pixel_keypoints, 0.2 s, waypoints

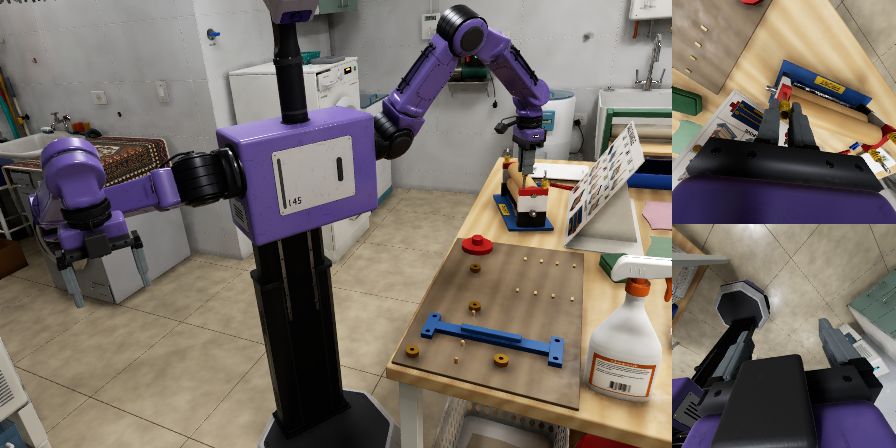R -376 107 787, 8 91 42, -87 27 -42, 94. L 548 -159 1354, 9 91 41, -6 -41 91, 17. Base. Camera 661, -9 -91 -42

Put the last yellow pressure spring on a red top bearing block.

R256497500 L690358502684417499689421505 B500500500
